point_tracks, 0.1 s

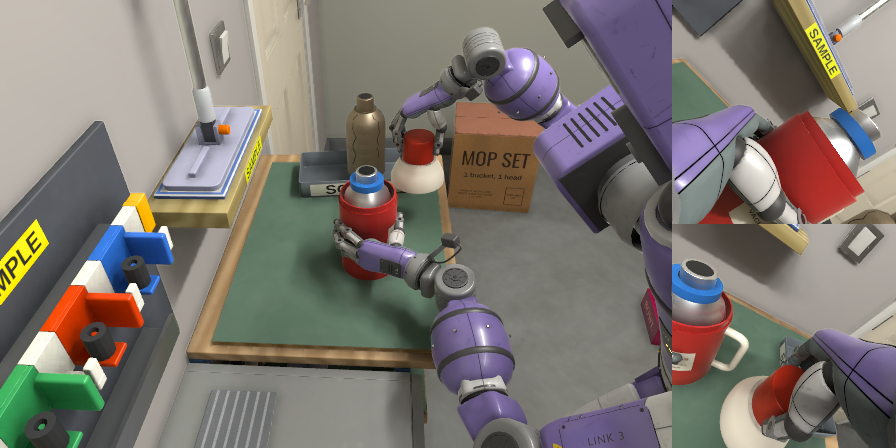R 168 -157 1062, 5 78 62, -94 -17 29, 54, tips 16 12 124, 21 81 125, 3 82 125, -13 75 121. L 63 -5 998, -16 -61 77, 99 -14 9, 96, tips 15 12 123, 21 -107 124, 4 -106 125, -12 -106 122. Base. Camera 1575, -5 -78 -63
0: (420.3, 90.6, 0.988)
1: (435.7, 148.2, 1.052)
2: (399.6, 143.7, 1.073)
3: (0.016, 0.012, 0.124)
4: (0.021, 0.081, 0.125)
5: (0.003, 0.082, 0.125)
6: (-0.013, 0.075, 0.121)
10: (382.3, 262.7, 0.905)
11: (397.4, 216.2, 1.003)
12: (337.9, 224.8, 0.992)
13: (0.015, 0.012, 0.123)
14: (0.021, -0.107, 0.124)
15: (0.004, -0.106, 0.125)
16: (-0.012, -0.106, 0.122)
base: (0.000, 0.000, 0.000)

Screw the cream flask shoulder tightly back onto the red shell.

0: (421.8, 63.4, 0.954)
1: (433.9, 123.7, 1.022)
2: (403.7, 121.4, 1.036)
3: (0.018, 0.055, 0.111)
4: (0.020, 0.054, 0.120)
5: (0.004, 0.066, 0.122)
6: (-0.012, 0.071, 0.120)
10: (382.3, 262.4, 0.905)
11: (395.5, 216.2, 1.003)
12: (339.8, 224.3, 0.993)
13: (0.013, -0.024, 0.124)
14: (0.020, -0.080, 0.129)
15: (0.005, -0.085, 0.126)
16: (-0.012, -0.094, 0.124)
